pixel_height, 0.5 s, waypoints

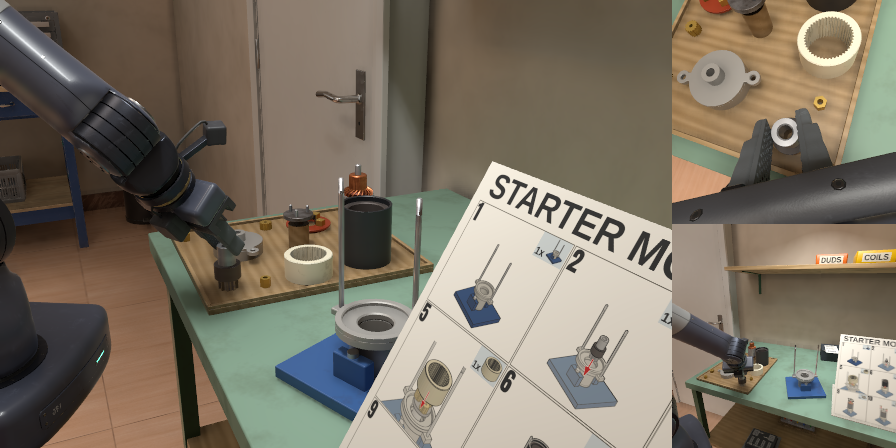R -148 320 787, 38 76 52, 81 0 -59, 23. Camera 394, 0 35 94, 100 1 0

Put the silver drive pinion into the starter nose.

R224232088500500500477
